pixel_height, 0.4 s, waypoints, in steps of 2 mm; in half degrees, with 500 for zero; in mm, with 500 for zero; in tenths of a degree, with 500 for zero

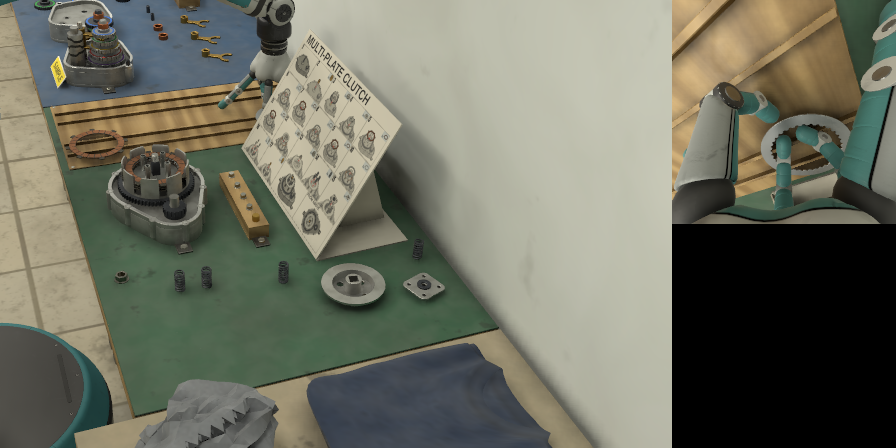R -89 1051 1925, 0 100 0, 45 0 -90, 28, tips 0 -22 132, 112 -36 130, 13 18 132, -13 17 132, -112 -36 130. Base. Camera 1859, 3 58 81, 100 -6 0

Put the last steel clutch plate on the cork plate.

R271109403500500500492t500505500i500500500m497496500r502497501l498500498 B500500500
